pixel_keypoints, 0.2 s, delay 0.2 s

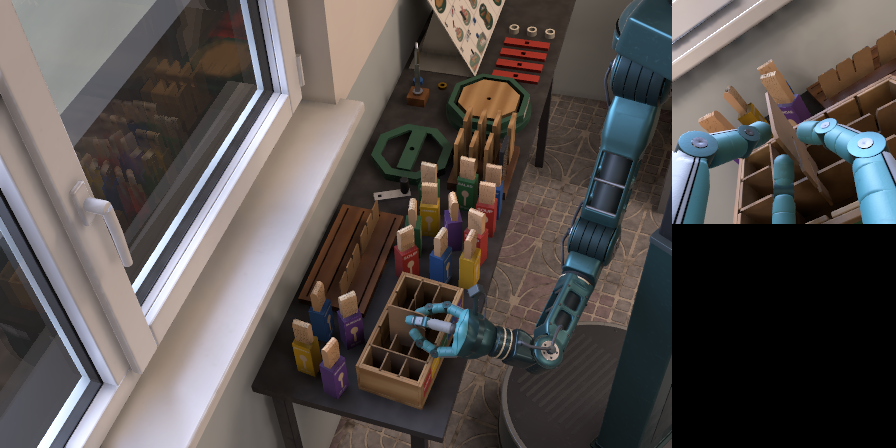R 159 193 1688, -84 -15 52, 47 28 84, 26, tips 0 -21 153, 19 11 153, -19 11 152. Base. Camera 1527, -9 -68 -73

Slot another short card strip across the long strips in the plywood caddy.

R619639489566643510580649501t500500500i500500500m500500500 B500500500
